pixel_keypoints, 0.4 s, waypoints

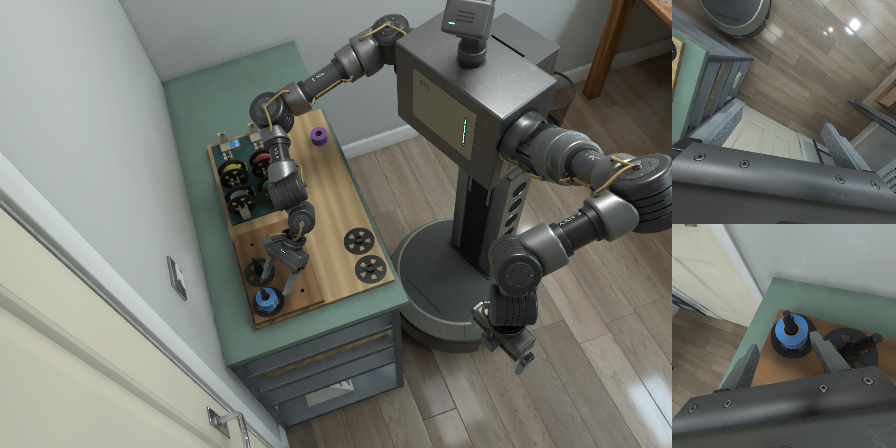R -165 161 1573, -36 86 36, -75 -50 43, 71. L 324 246 1149, 12 53 84, 60 64 -48, 110. Base. Camera 1500, -12 -53 -84

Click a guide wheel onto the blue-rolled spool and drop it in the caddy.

R492515516486582511466562506 L667647500
